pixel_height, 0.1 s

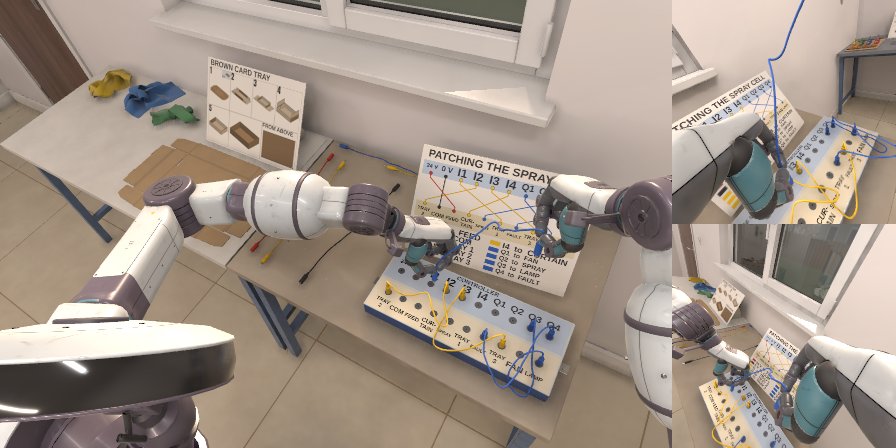R 255 649 445, -25 97 1, 6 0 100, 0, tips 24 45 134, 28 65 136, 9 56 78. L 102 887 547, 12 97 -23, -89 0 -46, 0, tips 25 -45 134, 28 -66 136, 9 -55 79. Base. Camera 1084, -11 78 62, 99 14 0

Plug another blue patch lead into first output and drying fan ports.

R566257407499500500500t500505498i501494497m500499501 L439269195500502500500t500494497i501506497m500500500 B500500500
